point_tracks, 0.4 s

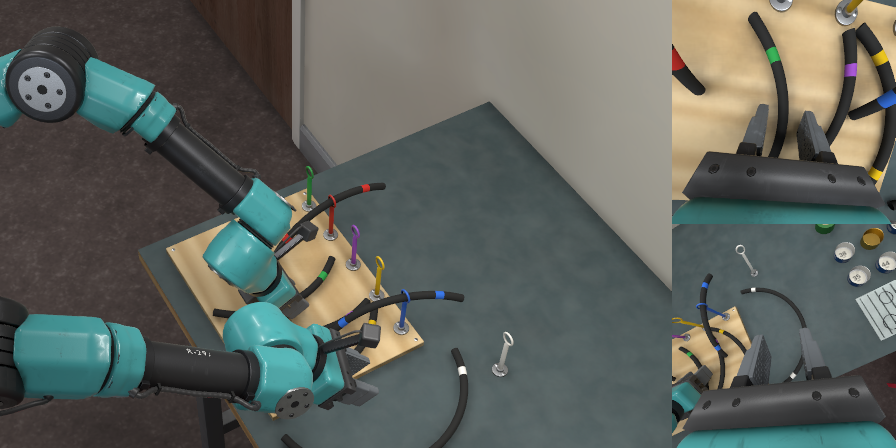R 31 213 1533, 66 34 67, 23 76 -61, 38. L -76 120 1832, 38 38 84, 49 68 -54, 38. Camera 2328, 3 -64 -77
0: (297.7, 356.3, 1.452)
1: (352.6, 361.4, 1.550)
2: (362.8, 397.0, 1.515)
10: (256.3, 271.1, 1.731)
11: (297.1, 309.4, 1.816)
12: (280.4, 284.0, 1.847)

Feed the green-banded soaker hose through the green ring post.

0: (297.6, 356.2, 1.452)
1: (352.5, 361.3, 1.550)
2: (362.8, 397.0, 1.515)
10: (255.9, 271.8, 1.732)
11: (291.2, 301.6, 1.827)
12: (285.4, 292.8, 1.838)
